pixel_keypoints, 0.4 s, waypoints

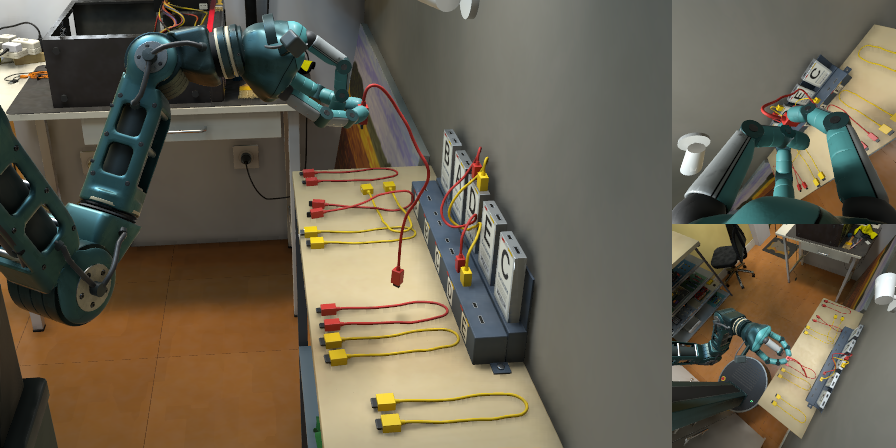R 28 -147 1007, 87 39 31, -49 79 37, 17, tips 0 22 124, 12 7 150, -12 7 151. Base. Camera 688, 0 -88 -48

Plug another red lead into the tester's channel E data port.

R435251500527307503518329497t500500499i479488486m521488486 B500500500
